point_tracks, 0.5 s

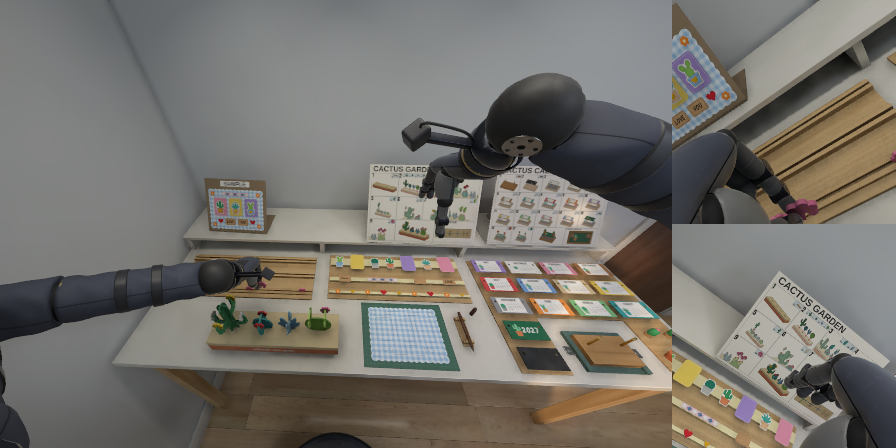R 183 -27 427, 0 75 66, 8 -66 75, 96, tips 15 -12 123, 21 106 124, 4 106 125, -13 107 122, -28 104 102. L -235 180 676, 3 73 68, 4 68 -73, 0, tips 15 -41 124, 17 -56 125, 6 -45 64, -10 -42 57, -22 -41 52. Base. Head 5 41. Camera 729, 0 -75 -66
0: (453.1, 147.6, 0.348)
1: (439.5, 229.5, 0.384)
2: (424.5, 192.1, 0.471)
3: (0.015, -0.012, 0.123)
4: (0.021, 0.106, 0.124)
5: (0.004, 0.106, 0.125)
6: (-0.013, 0.107, 0.122)
7: (-0.028, 0.104, 0.102)
10: (244.9, 257.9, 0.594)
11: (256.3, 285.7, 0.669)
12: (257.7, 279.9, 0.683)
13: (0.015, -0.041, 0.124)
14: (0.017, -0.056, 0.125)
15: (0.006, -0.045, 0.064)
16: (-0.010, -0.042, 0.057)
17: (-0.022, -0.041, 0.052)
base: (0.000, 0.000, 0.000)
head: (0.080, 0.719)

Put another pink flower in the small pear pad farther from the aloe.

0: (453.1, 147.7, 0.348)
1: (439.5, 229.6, 0.384)
2: (424.6, 192.1, 0.471)
10: (280.5, 268.2, 0.538)
11: (288.2, 297.4, 0.612)
12: (289.0, 290.8, 0.627)
13: (0.015, -0.046, 0.122)
14: (0.017, -0.050, 0.123)
16: (-0.010, -0.043, 0.057)
17: (-0.021, -0.041, 0.052)
base: (0.000, 0.000, -0.001)
head: (0.082, 0.721)
